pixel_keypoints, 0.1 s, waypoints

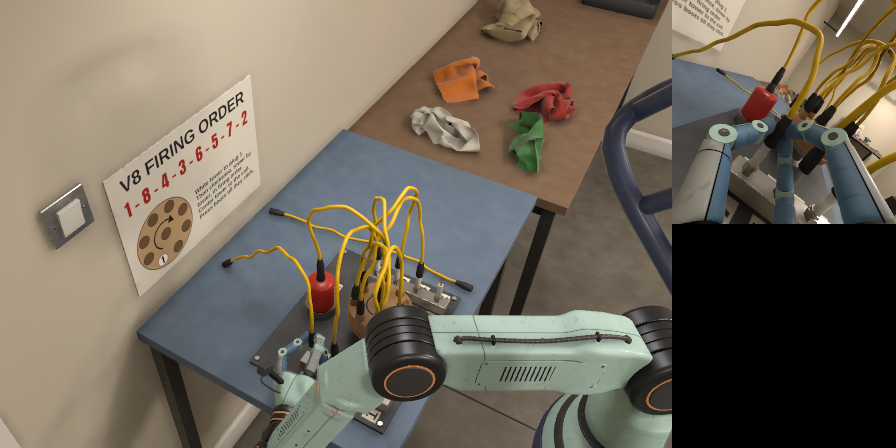R -39 222 1191, 27 -73 63, 96 12 -27, 8, tips 0 -19 146, 7 5 143, -6 5 141. Base. Camera 1904, 1 -73 -69

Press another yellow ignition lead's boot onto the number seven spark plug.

R460758502474672501484675502t500524487i480487483m514490487
